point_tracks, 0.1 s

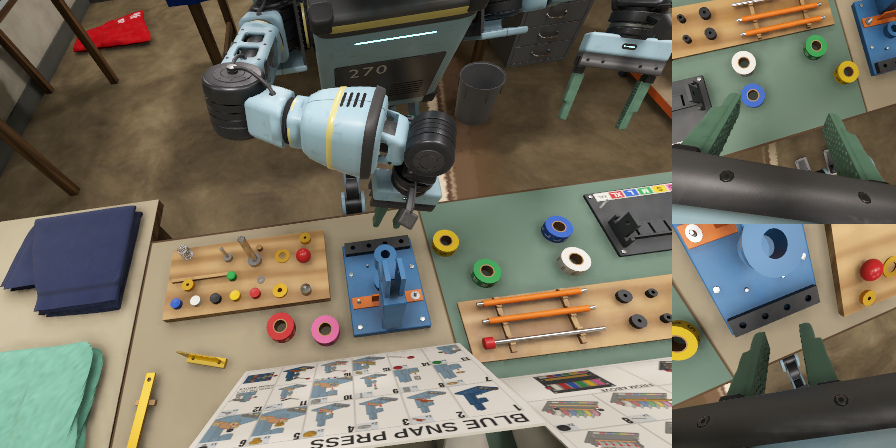R 98 -7 685, -18 52 84, -98 -8 -16, 30. L 435 -182 605, -12 88 47, -93 -26 26, 78. Base. Camera 734, -9 -53 -84
0: (408.1, 181.0, 0.585)
1: (398.5, 220.5, 0.689)
2: (373.6, 218.5, 0.681)
10: (627.5, 36.2, 0.549)
11: (560.5, 110.4, 0.618)
12: (625.1, 121.1, 0.592)
base: (0.000, 0.000, 0.000)

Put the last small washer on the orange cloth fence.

0: (383.3, 183.7, 0.582)
1: (380.4, 215.4, 0.694)
2: (356.5, 220.7, 0.682)
10: (627.3, 36.3, 0.549)
11: (560.4, 110.5, 0.618)
12: (625.0, 121.2, 0.592)
